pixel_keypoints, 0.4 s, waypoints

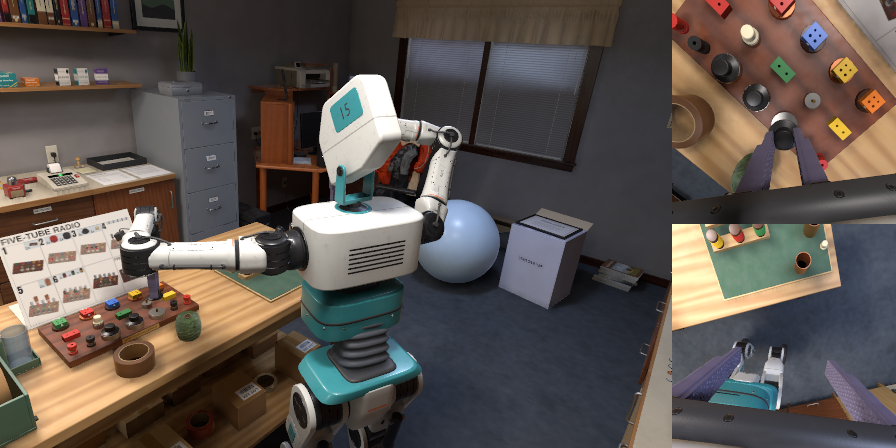R 52 -96 1528, -5 93 37, 89 -13 45, 128. L -582 216 1433, -5 93 37, -23 -37 90, 28. Base. Camera 884, 5 -93 -37

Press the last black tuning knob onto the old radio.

R516406500 L316562508320609499320614517 B500500500
